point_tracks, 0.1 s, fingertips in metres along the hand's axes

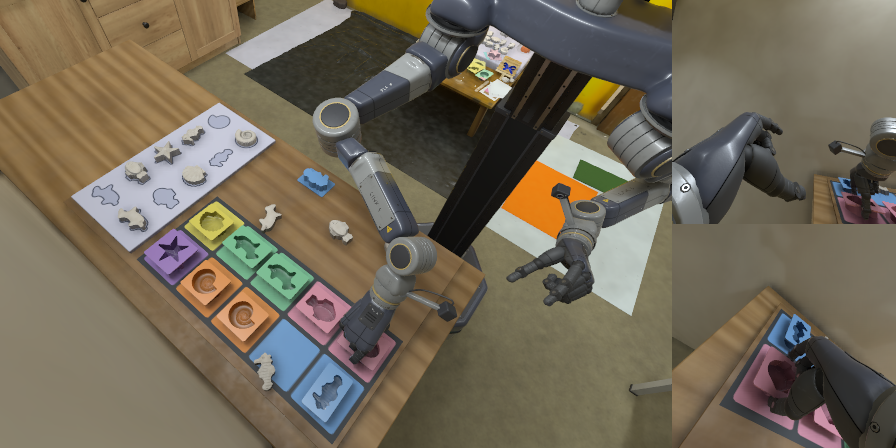R 58 246 740, -6 53 84, -62 64 -45, 34, tips 15 14 124, 16 81 125, 7 45 63, -10 42 56, -22 42 51. L 350 114 646, -85 53 1, -12 -22 97, 60, tips 15 4 124, 15 -98 125, 7 -43 74, -10 -40 66, -22 -39 59. Base. Camera 783, 6 -53 -84
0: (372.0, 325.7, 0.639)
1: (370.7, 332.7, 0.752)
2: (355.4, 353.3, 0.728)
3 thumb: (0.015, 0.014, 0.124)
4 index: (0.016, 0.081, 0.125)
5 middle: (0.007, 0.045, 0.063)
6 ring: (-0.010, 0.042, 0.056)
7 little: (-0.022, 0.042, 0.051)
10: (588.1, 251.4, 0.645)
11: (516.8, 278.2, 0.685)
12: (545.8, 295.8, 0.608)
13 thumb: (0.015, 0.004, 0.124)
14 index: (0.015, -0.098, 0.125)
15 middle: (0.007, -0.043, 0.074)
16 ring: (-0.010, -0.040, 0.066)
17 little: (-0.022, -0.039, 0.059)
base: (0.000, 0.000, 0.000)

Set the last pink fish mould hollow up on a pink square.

0: (372.0, 325.7, 0.639)
1: (368.6, 335.6, 0.749)
2: (357.6, 350.3, 0.731)
3 thumb: (0.016, 0.028, 0.122)
4 index: (0.016, 0.067, 0.123)
6 ring: (-0.011, 0.042, 0.056)
7 little: (-0.021, 0.041, 0.052)
10: (588.1, 251.4, 0.645)
11: (516.9, 278.4, 0.685)
12: (545.7, 295.8, 0.608)
13 thumb: (0.015, 0.004, 0.125)
14 index: (0.015, -0.099, 0.125)
17 little: (-0.021, -0.039, 0.060)
